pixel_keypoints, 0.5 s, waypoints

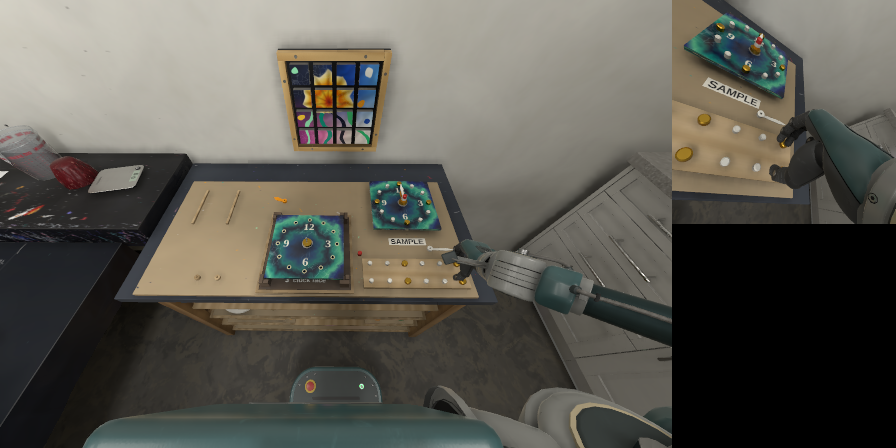R 330 118 613, 0 59 81, 28 -78 56, 36, tips 15 19 124, 24 69 125, 6 71 125, -10 40 66, -21 39 59. Base. Head 0 54. Camera 1441, 0 -59 -81

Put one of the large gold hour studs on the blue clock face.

R651541503630584508625562499t500505500i500499499m500498499r500500500l501500500 B500500500 E500500
